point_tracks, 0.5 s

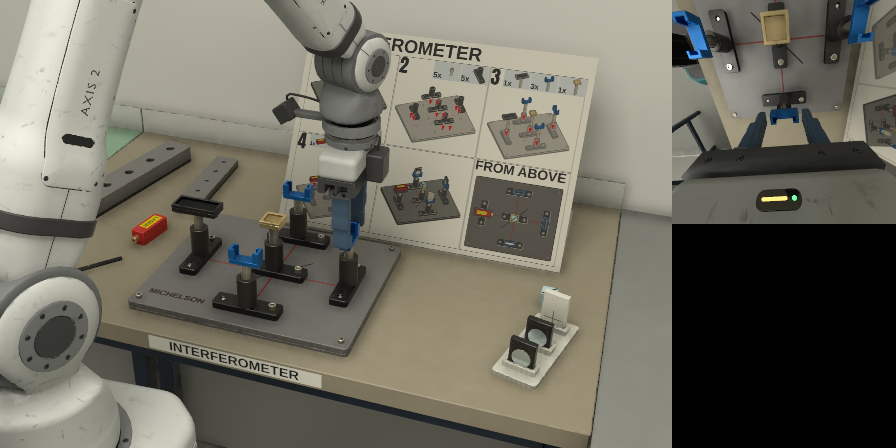R 17 4 1121, -1 87 50, 32 -47 82, 51. Base. Camera 670, 1 -87 -50
0: (350.0, 139.9, 1.061)
1: (339.3, 239.7, 1.092)
2: (356.5, 213.3, 1.150)
base: (0.000, 0.000, 0.000)

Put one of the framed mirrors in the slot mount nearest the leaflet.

0: (375.4, 127.8, 1.038)
1: (368.7, 229.5, 1.070)
2: (375.5, 204.1, 1.126)
